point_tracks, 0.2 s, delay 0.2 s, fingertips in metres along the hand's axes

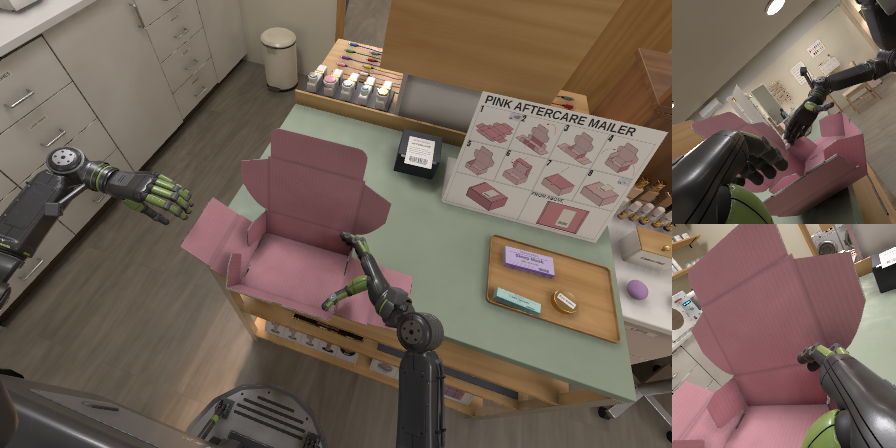R -13 95 691, -92 0 39, 23 -80 55, 96, tips 15 -36 107, 21 130 107, 4 130 108, -13 131 104, -30 123 85. L -364 -16 728, 57 57 59, -79 17 59, 73, tips 15 -3 124, 21 -91 125, 4 -91 125, -12 -91 121, -28 -93 108. Base. Camera 1580, 5 -55 -83
0: (384.5, 271.2, 0.645)
1: (322.0, 293.1, 0.659)
2: (335.3, 244.8, 0.723)
3 thumb: (0.015, -0.036, 0.107)
4 index: (0.021, 0.130, 0.107)
5 middle: (0.004, 0.130, 0.108)
6 ring: (-0.013, 0.131, 0.104)
7 little: (-0.030, 0.123, 0.085)
10: (120.3, 181.3, 0.657)
11: (162.2, 219.7, 0.755)
12: (182.6, 212.0, 0.700)
13 thumb: (0.015, -0.003, 0.124)
14 index: (0.021, -0.091, 0.125)
15 middle: (0.004, -0.091, 0.125)
16 ring: (-0.012, -0.091, 0.121)
17 little: (-0.028, -0.093, 0.108)
base: (0.000, 0.000, 0.000)

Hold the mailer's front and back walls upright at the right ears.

0: (384.5, 271.4, 0.647)
1: (322.0, 293.2, 0.660)
2: (335.2, 245.3, 0.725)
3 thumb: (0.015, -0.036, 0.106)
6 ring: (-0.016, 0.129, 0.105)
7 little: (-0.031, 0.125, 0.084)
10: (136.7, 203.9, 0.703)
11: (182.9, 236.3, 0.791)
12: (196.4, 224.0, 0.727)
15 middle: (0.004, -0.092, 0.125)
16 ring: (-0.013, -0.092, 0.121)
